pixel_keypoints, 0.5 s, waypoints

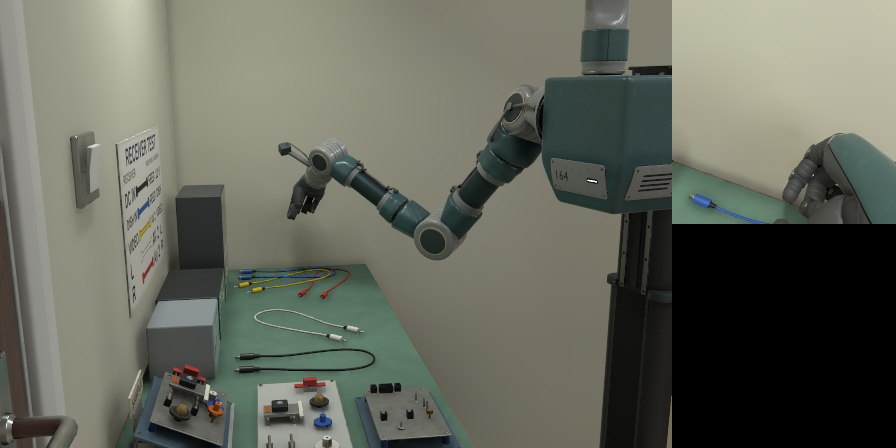R -119 -12 1704, -41 90 16, -8 -21 97, 7, tips 17 31 107, 18 63 108, 6 43 74, -10 40 66, -22 39 60. Base. Camera 495, -1 -98 -21

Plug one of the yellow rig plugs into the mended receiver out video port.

R441499510423564508423558512t500500500i500500500m500500500r500499500l500500500
